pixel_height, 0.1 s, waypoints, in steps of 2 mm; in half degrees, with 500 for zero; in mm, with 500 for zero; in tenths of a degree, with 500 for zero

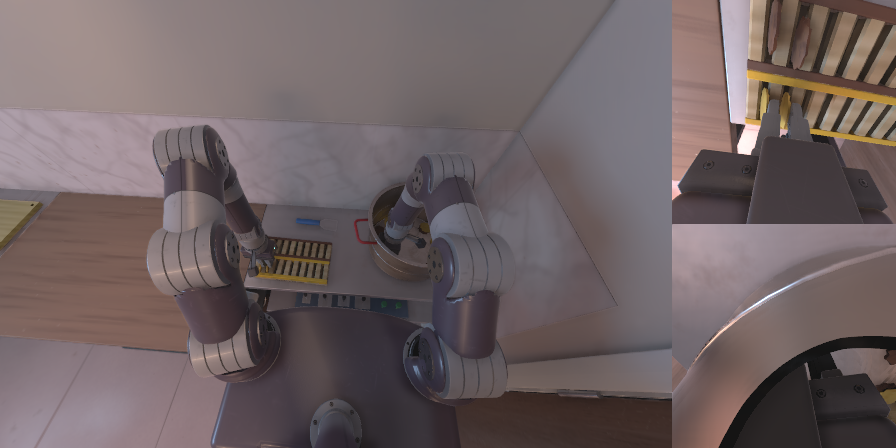R 190 799 397, 0 100 0, 18 0 98, 45. L -235 754 340, 0 100 1, 99 0 -11, 14. Base. Camera 1615, 0 84 55, 100 0 0

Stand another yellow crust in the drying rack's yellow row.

R387250415500499500496 L269258438500500500500 B501501500
